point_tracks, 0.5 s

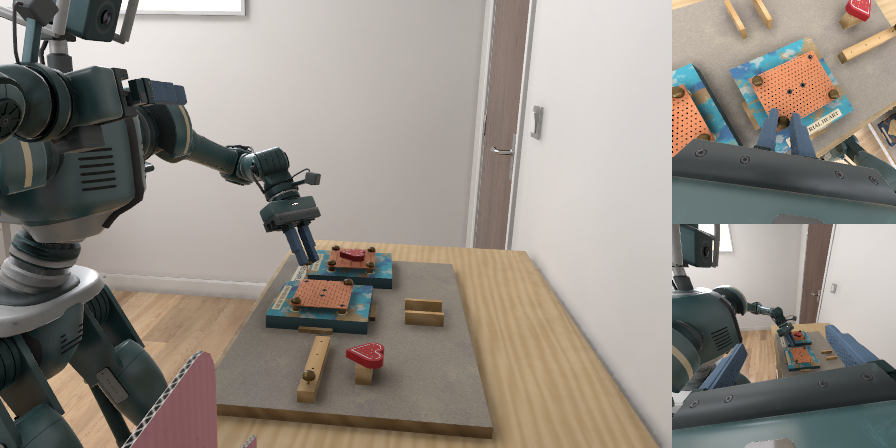R -231 -131 652, 27 -17 95, 94 -15 -29, 110. L -56 66 1147, 37 91 -20, -73 15 -67, 18. Base. Camera 458, 2 -97 -25
0: (50.9, 102.6, 0.538)
1: (81.5, 118.0, 0.671)
2: (179.1, 93.2, 0.633)
10: (285.0, 202.1, 1.171)
11: (299.3, 258.5, 1.134)
12: (313.8, 254.9, 1.159)
base: (0.000, 0.000, 0.000)

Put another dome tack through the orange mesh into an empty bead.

10: (284.8, 206.2, 1.173)
11: (300.5, 262.3, 1.139)
12: (312.1, 259.3, 1.159)
